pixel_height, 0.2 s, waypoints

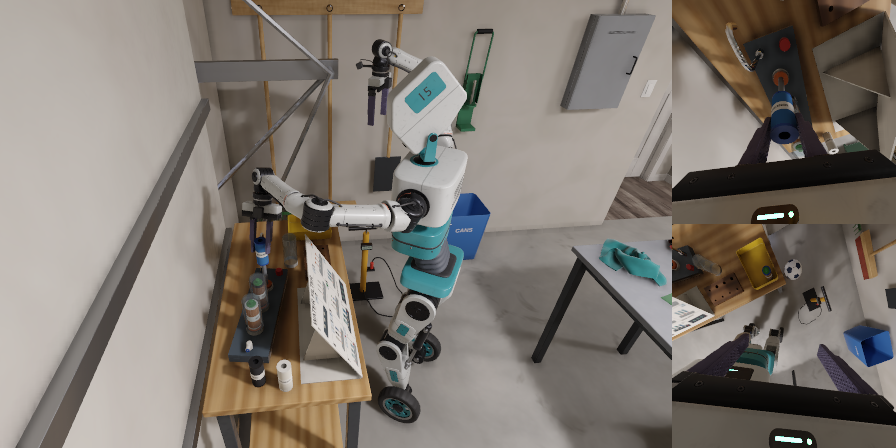R 172 564 1575, 0 100 0, 45 0 89, 128. L -262 875 1094, -8 93 -37, 98 0 -20, 42. Base. Camera 1105, 0 57 82, 100 -1 0

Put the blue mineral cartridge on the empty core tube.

R376116541 L260249225500500500489 B500500500
